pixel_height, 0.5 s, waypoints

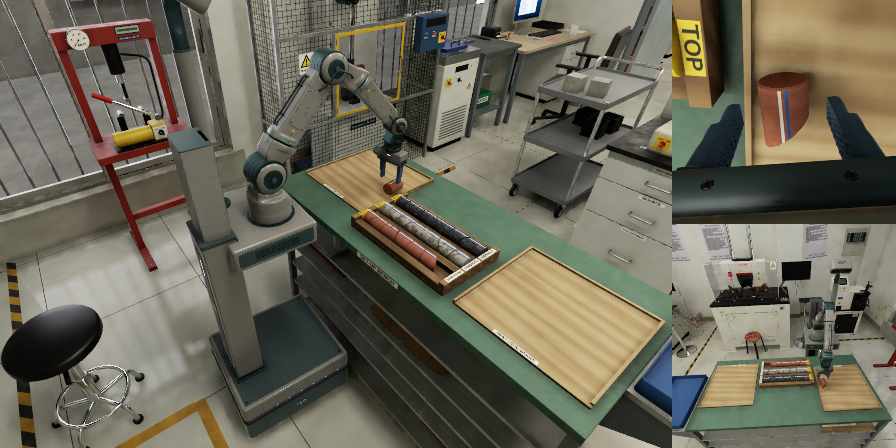R 207 798 1359, 0 100 0, -72 0 70, 68. Base. Camera 886, -1 60 80, 100 1 0

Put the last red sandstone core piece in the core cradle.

R390185044500502500499 B500500500
